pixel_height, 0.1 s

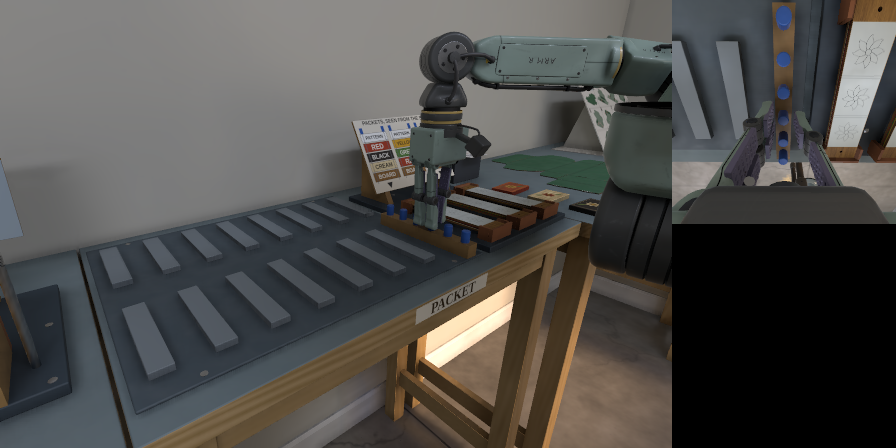R 165 219 612, 0 100 0, 80 0 60, 24. Base. Camera 260, 0 36 93, 100 1 0

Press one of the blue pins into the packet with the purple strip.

R432216036500500500476 B500500500
